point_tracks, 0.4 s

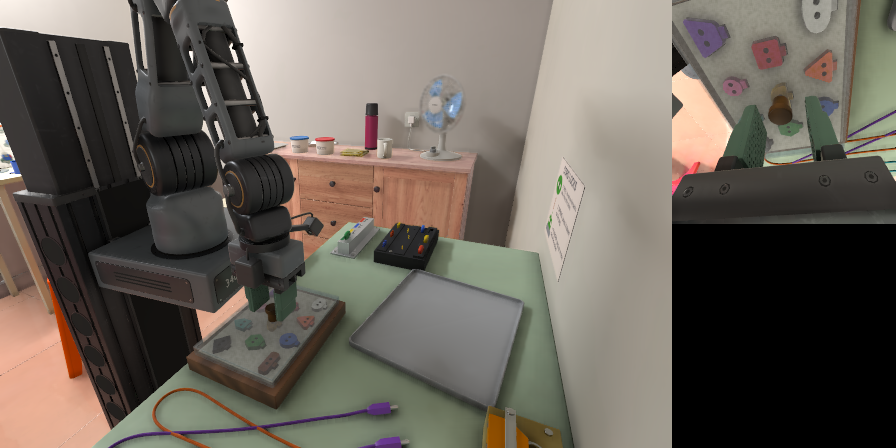R -97 121 502, 2 92 39, 88 16 -44, 40. Base. Camera 377, -2 -92 -39
0: (263.0, 230.2, 0.456)
1: (255.9, 296.9, 0.516)
2: (287.5, 307.4, 0.489)
base: (0.000, 0.000, 0.000)

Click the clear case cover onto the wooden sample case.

0: (268.4, 186.1, 0.417)
1: (252.1, 261.6, 0.483)
2: (304.0, 275.8, 0.443)
